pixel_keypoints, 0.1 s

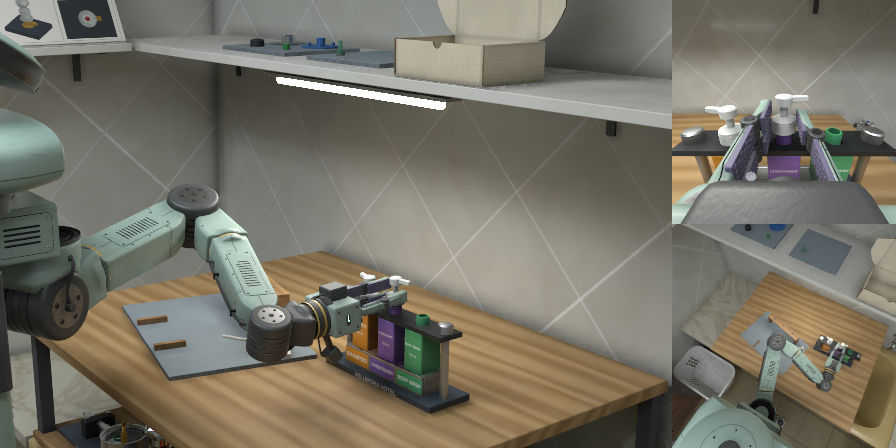R 91 121 1734, 80 -20 57, 60 20 -78, 31. Base. Camera 704, 0 -97 -24

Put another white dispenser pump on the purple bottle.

R496634500545603498560611503
